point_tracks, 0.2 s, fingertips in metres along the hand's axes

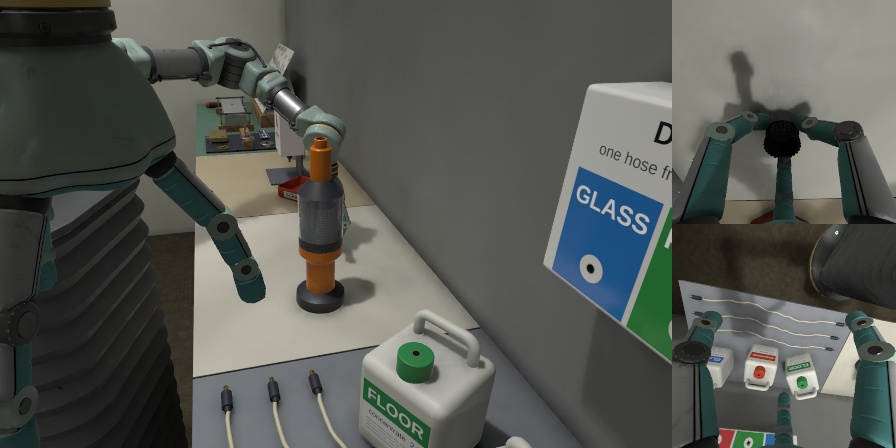R -129 53 263, -2 90 44, 7 -44 89, 142, tips 0 -82 147, 71 41 147, -71 41 147. L -28 28 1062, -2 89 45, -73 29 -62, 30, tips 0 21 145, 20 -13 145, -22 -12 146. Base. Camera 526, 2 -90 -44
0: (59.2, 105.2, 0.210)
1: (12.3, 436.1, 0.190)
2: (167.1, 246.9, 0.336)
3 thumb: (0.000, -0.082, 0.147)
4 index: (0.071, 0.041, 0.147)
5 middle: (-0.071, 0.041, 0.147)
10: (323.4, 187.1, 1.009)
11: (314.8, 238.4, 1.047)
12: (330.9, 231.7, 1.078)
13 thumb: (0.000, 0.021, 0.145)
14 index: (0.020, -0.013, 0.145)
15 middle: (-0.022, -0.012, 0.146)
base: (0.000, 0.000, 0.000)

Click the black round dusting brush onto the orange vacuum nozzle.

0: (58.2, 105.1, 0.210)
1: (11.6, 436.3, 0.190)
2: (166.7, 246.9, 0.335)
10: (323.6, 165.9, 0.978)
11: (317.3, 218.5, 1.020)
12: (329.0, 214.1, 1.042)
13 thumb: (0.000, -0.008, 0.128)
14 index: (-0.015, 0.008, 0.119)
15 middle: (0.014, 0.007, 0.120)
